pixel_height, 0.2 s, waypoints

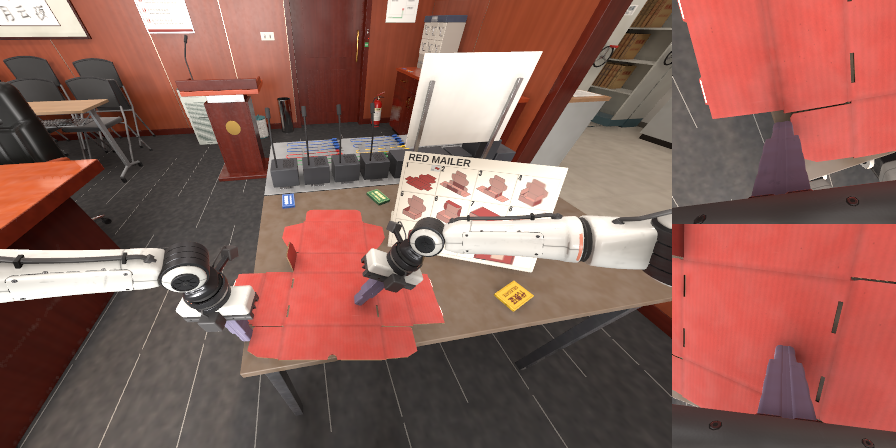R 62 537 302, -44 90 0, 90 44 1, 0. L -209 540 214, 9 100 0, 100 -9 0, 0. Base. Head -4 42. Camera 553, 0 67 74, 100 0 0

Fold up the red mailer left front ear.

R358300004499500500501 L247332015499500475501
